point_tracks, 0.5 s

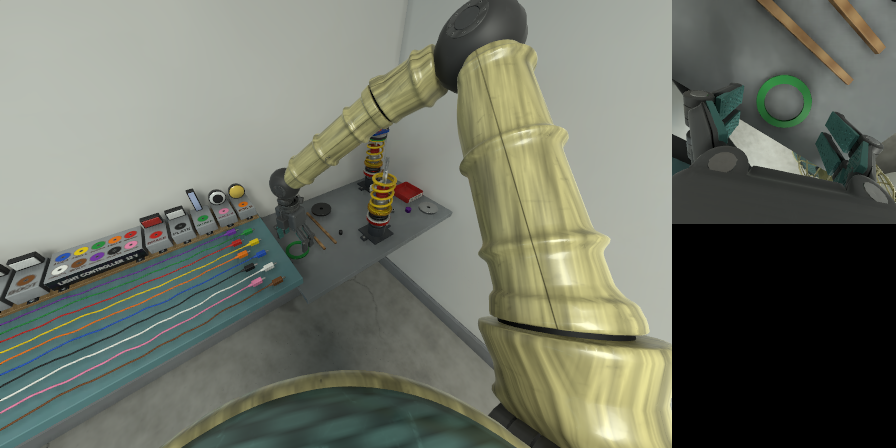R -142 56 785, 0 74 68, 83 38 -42, 100. Base. Camera 1342, 0 -74 -67
0: (289.8, 212.9, 0.703)
1: (282.0, 232.3, 0.810)
2: (307.9, 246.4, 0.760)
base: (0.000, 0.000, 0.000)

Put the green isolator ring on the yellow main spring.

0: (291.4, 222.9, 0.732)
1: (283.8, 240.4, 0.839)
2: (308.8, 254.5, 0.789)
